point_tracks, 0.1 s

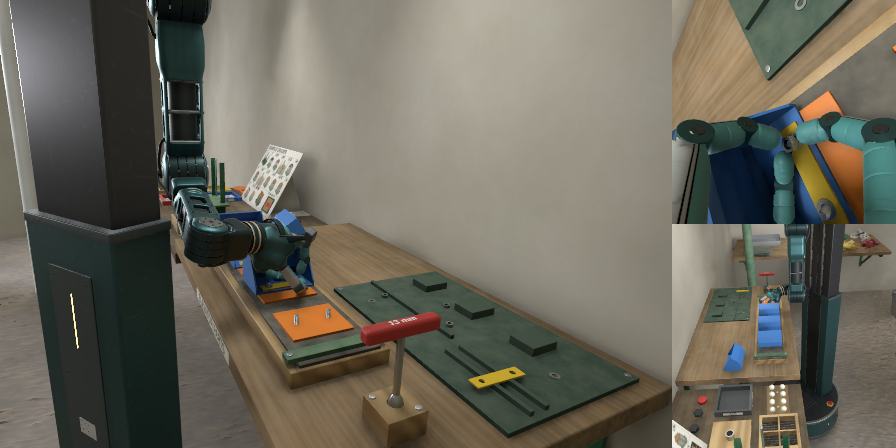R -76 111 887, 43 59 68, -52 78 -35, 19, tips 0 -13 135, 18 11 136, -17 10 136. Base. Camera 1242, 4 -97 -26
0: (267.2, 244.0, 0.806)
1: (303.6, 268.9, 0.894)
2: (293.2, 284.4, 0.881)
3: (0.000, -0.013, 0.135)
4: (0.018, 0.011, 0.136)
5: (-0.017, 0.010, 0.136)
base: (0.000, 0.000, 0.000)

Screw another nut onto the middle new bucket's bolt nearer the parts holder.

0: (267.7, 244.1, 0.807)
1: (305.0, 267.5, 0.896)
2: (292.6, 286.0, 0.880)
3: (0.000, -0.023, 0.137)
4: (0.016, 0.009, 0.136)
5: (-0.021, 0.012, 0.136)
